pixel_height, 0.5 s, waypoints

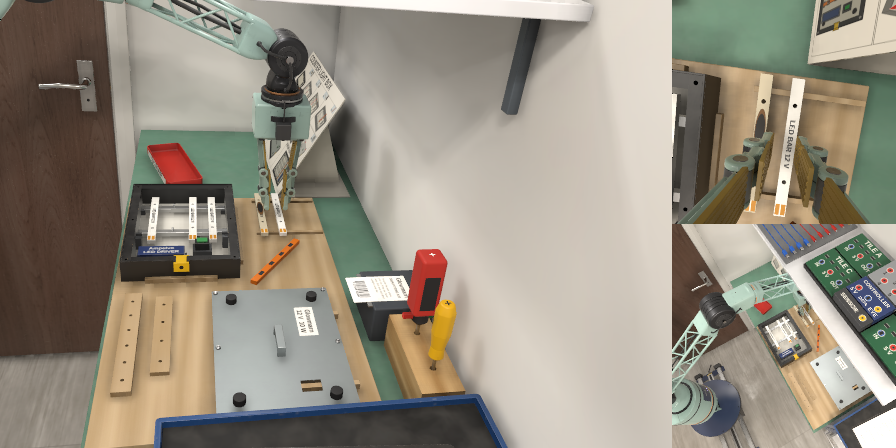R -74 679 1291, 0 100 0, 98 0 19, 28. Base. Camera 739, 5 49 87, 100 -10 0

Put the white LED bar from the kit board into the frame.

R278204043500500500500 B500500500
